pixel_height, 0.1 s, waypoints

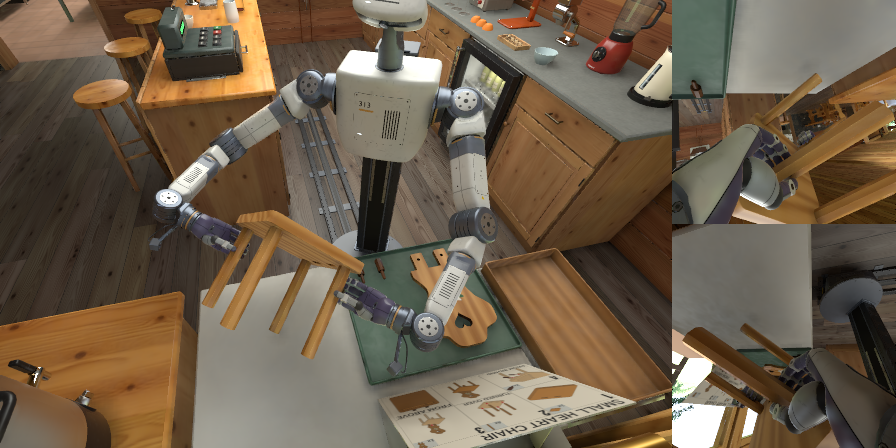R -268 681 496, 83 -14 -54, 30 93 22, 24, tips 15 27 124, 21 66 126, 4 66 125, -12 66 122, -27 63 109. L -3 682 369, -83 -51 23, 32 -77 -55, 24, tips 15 -27 124, 22 -66 125, 4 -67 126, -12 -69 122, -27 -62 109. Base. Camera 916, 0 76 65, 100 1 0

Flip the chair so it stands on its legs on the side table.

R237249234520501490485t504528490i499483494m500492497r500494498l500498500 L336293233520501490485t505470489i499519494m500512496r501506498l500501500 B500500500
